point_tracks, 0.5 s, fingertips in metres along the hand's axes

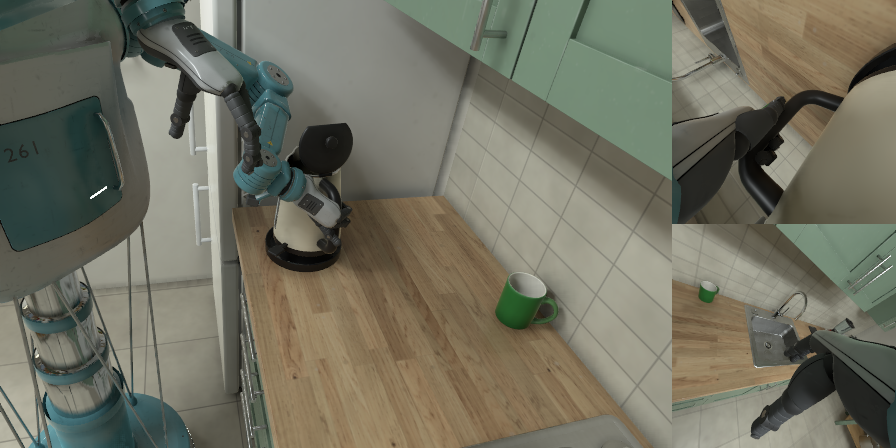R -147 -96 574, -11 81 57, 87 36 -34, 96, tips 15 -12 123, 21 106 124, 4 106 125. L 16 -38 1003, 50 -14 85, -65 -72 26, 0, tips 60 -100 76, 22 -46 81, 8 -34 71. Camera 713, 11 -81 -57
0: (208.8, 39.5, 0.505)
1: (176.0, 128.6, 0.594)
2: (251.8, 158.0, 0.554)
3 thumb: (0.015, -0.012, 0.123)
4 index: (0.021, 0.106, 0.124)
5 middle: (0.004, 0.106, 0.125)
10: (311.6, 211.7, 0.901)
11: (339.7, 201.6, 1.006)
12: (345.9, 208.3, 1.001)
13 thumb: (0.060, -0.100, 0.076)
14 index: (0.022, -0.046, 0.081)
15 middle: (0.008, -0.034, 0.071)

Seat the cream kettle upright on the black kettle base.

0: (207.6, 39.2, 0.504)
1: (175.0, 128.5, 0.593)
2: (250.8, 157.8, 0.553)
10: (308.5, 217.3, 0.903)
11: (336.3, 206.1, 1.009)
12: (342.3, 213.1, 1.004)
13 thumb: (0.064, -0.096, 0.080)
14 index: (0.022, -0.045, 0.078)
15 middle: (0.005, -0.037, 0.064)
